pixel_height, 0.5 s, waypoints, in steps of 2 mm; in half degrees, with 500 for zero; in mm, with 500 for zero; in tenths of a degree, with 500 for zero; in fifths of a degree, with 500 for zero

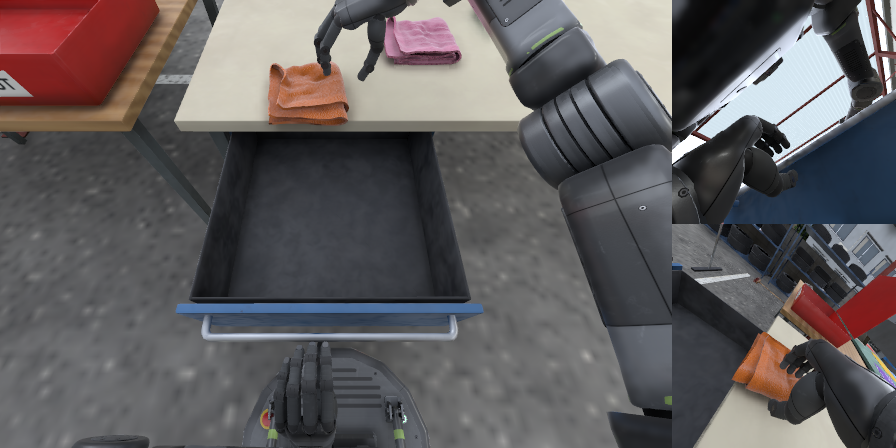R 17 286 467, -21 98 0, -98 -21 -1, 49, tips 15 15 124, 21 79 125, 4 79 126, -13 79 122, -28 81 109. L -21 414 15, 0 -17 99, 0 99 17, 35, tips 15 -22 124, 21 -72 126, 4 -72 125, -13 -73 122, -28 -74 109. Base. Head 0 45. Camera 1152, 0 88 47, 100 0 0

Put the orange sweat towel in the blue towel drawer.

R336073427501496501499t500500500i500500500m500500500r500500500l500500500 L321351369500500500501t500499500i500500500m500500500r500499500l500500500 B500500500
